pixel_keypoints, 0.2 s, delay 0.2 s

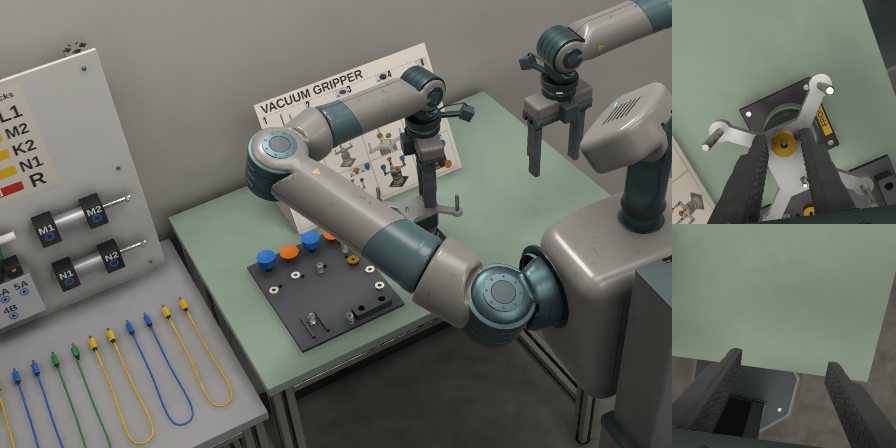R 438 -127 1828, 11 74 67, 89 -37 27, 84. L 187 -59 1857, 11 74 66, 18 64 -75, 32. Base. Camera 1355, -11 -74 -67

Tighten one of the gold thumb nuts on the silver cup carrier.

R719331500 L587386500591459507589451494 B500500500
